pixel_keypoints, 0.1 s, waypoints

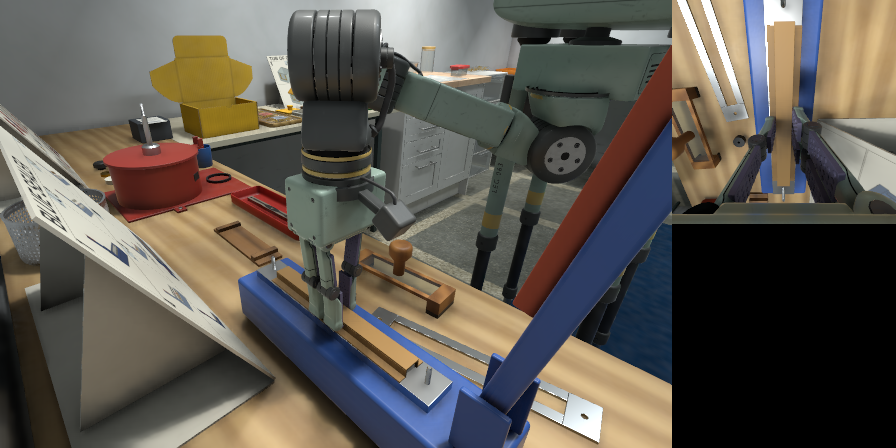R 1 85 408, 0 89 45, -74 30 -60, 19. Base. Camera 1161, 0 -89 -46

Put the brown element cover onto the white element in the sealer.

R500464499511603497488622503 B500500500
